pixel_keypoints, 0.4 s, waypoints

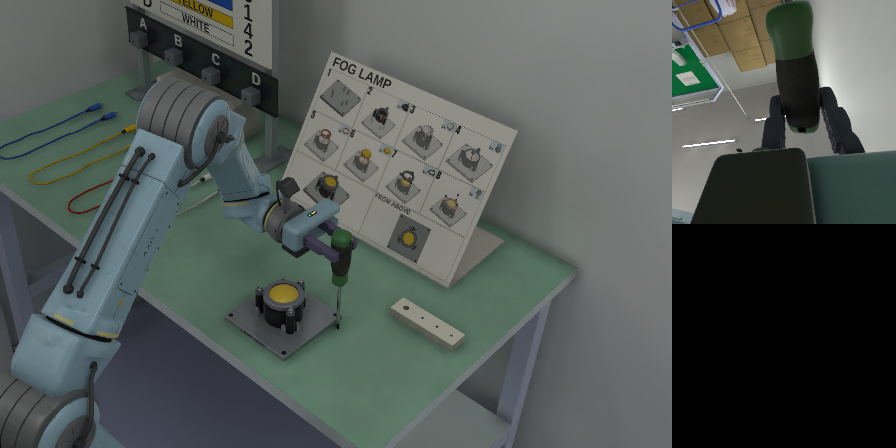R -4 44 1325, 74 47 -48, 66 -42 62, 32. Base. Camera 1807, 5 -80 -60

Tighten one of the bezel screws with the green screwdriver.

R441488500486553502506532500 B500500500
